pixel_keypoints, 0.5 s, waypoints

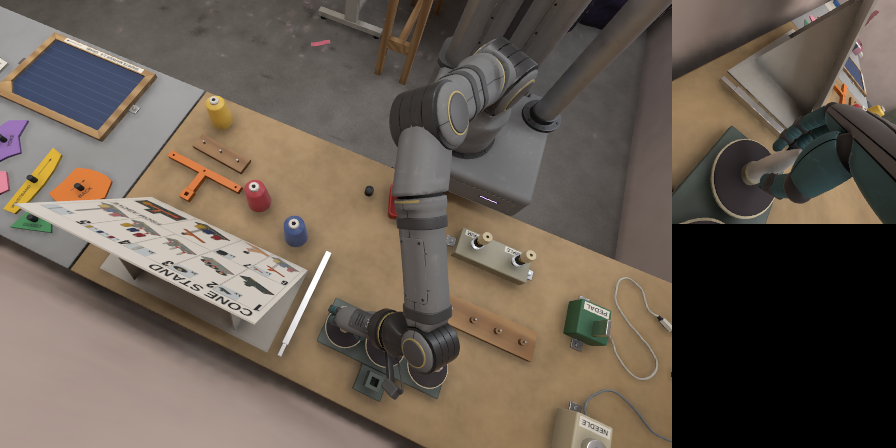R 22 198 658, -5 35 93, -88 -46 12, 24, tips 12 21 104, 18 58 105, 3 58 105. Base. Camera 761, 5 -36 -93

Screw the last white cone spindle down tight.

R518640500523644509498653491t501499500i500499501m501500500 B500500500
